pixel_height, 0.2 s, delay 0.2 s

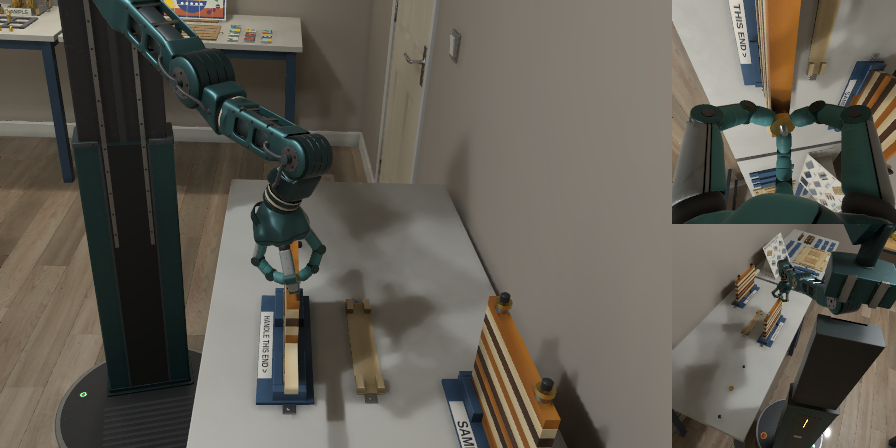R -31 642 897, 23 97 -10, 88 -25 -40, 20, tips 0 -20 135, 15 9 135, -16 9 135. Base. Camera 864, 3 50 87, 100 -6 0

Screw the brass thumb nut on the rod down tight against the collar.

R293284223500536499485t500515491i480490484m520489483 B500500500
